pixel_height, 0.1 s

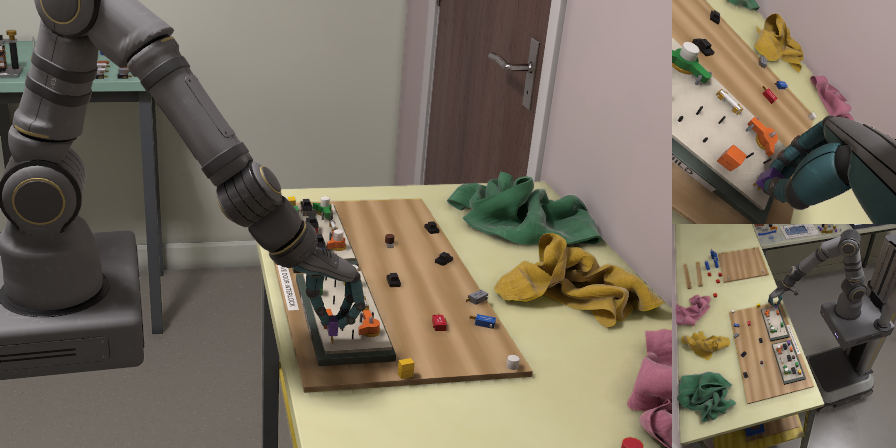R 21 610 1005, 3 100 0, 99 -3 11, 7, tips 12 29 104, 16 48 105, 3 50 105. Base. Camera 676, 2 43 90, 100 -4 0

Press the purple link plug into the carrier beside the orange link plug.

R333318063500497500493t503518493i500487494m500495498 B500500500
